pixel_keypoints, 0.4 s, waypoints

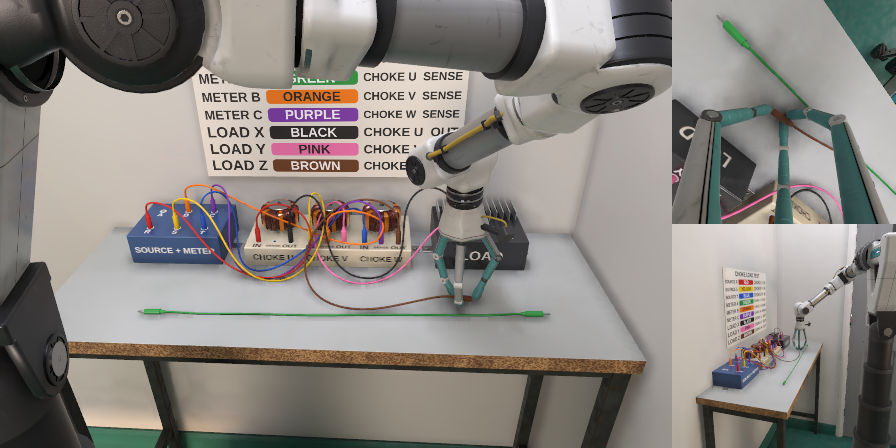R 233 137 961, 9 86 50, -98 18 -13, 21, tips 0 -29 200, 9 5 199, -9 5 200. Base. Camera 616, -3 -87 -50

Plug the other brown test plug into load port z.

R621529500631605500614612501t500502500i496499498m501501498 B500500500
